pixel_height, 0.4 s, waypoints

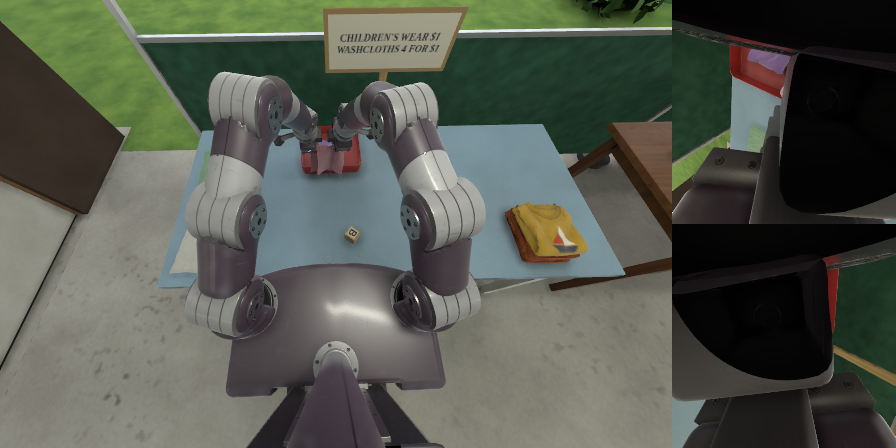R 2 634 607, -18 89 42, -12 -44 89, 9. L -92 632 598, -2 90 43, 11 43 -89, 7. Base. Camera 843, 0 91 42, 100 0 0

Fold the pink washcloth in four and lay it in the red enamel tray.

R337130210518511503496 L312130215518510502499 B500500500
